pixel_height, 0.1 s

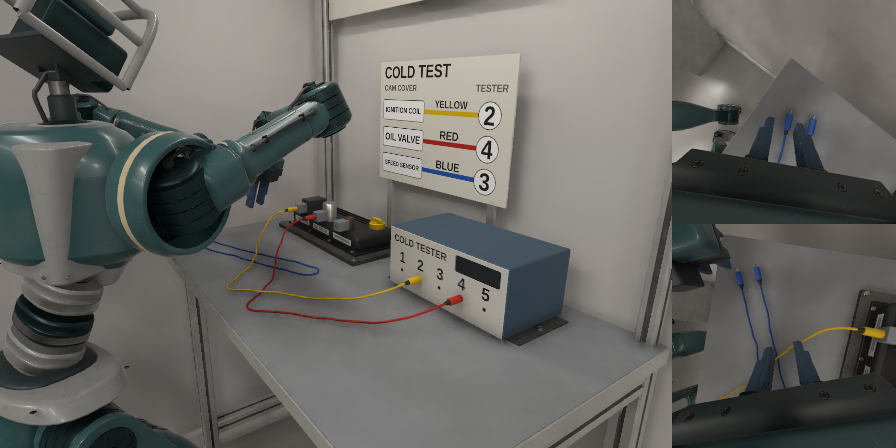R -214 293 1169, -28 94 19, 55 0 83, 28. L -407 347 1187, -27 95 17, 55 1 83, 28. Base. Camera 424, 0 29 96, 100 1 0

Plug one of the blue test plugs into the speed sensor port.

R253201116501500500500 L187223065501500500500
